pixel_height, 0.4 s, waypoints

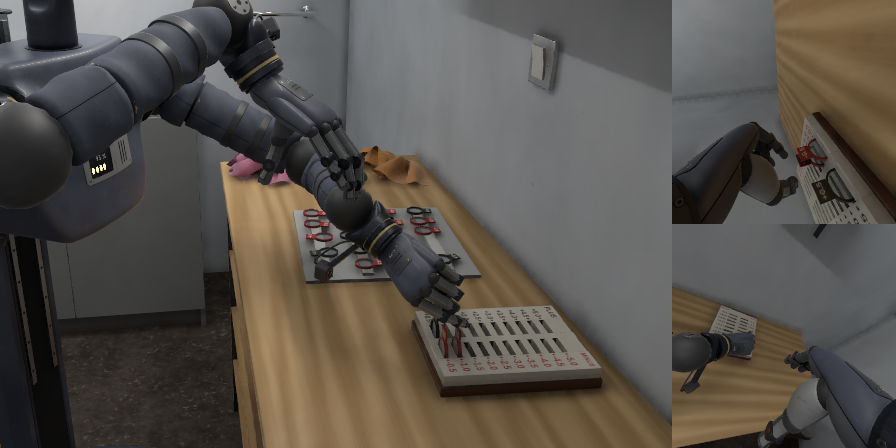R -26 313 865, 0 100 0, 96 0 -29, 96, tips 15 -12 123, 21 106 124, 4 106 125, -13 107 122, -28 104 102. L 188 533 929, 80 59 7, -10 2 99, 17, tips 15 -25 124, 15 -69 126, 7 -43 72, -10 -40 66, -22 -41 58. Base. Camera 627, 1 39 92, 100 -3 0

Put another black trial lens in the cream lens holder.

R308180315 L436273118500500505499t499499500i500501500m500500502r500500500l501502502
